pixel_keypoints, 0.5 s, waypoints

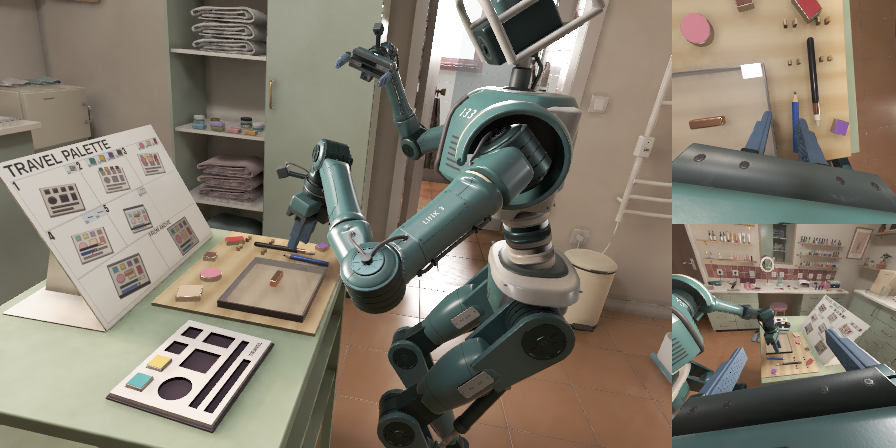R 62 -393 1134, -38 53 -76, -89 -44 13, 110. L -80 36 953, -35 80 50, 52 -28 81, 34. Base. Camera 460, 8 -93 -37

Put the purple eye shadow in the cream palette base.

R537257500 L501446598491503591478513596
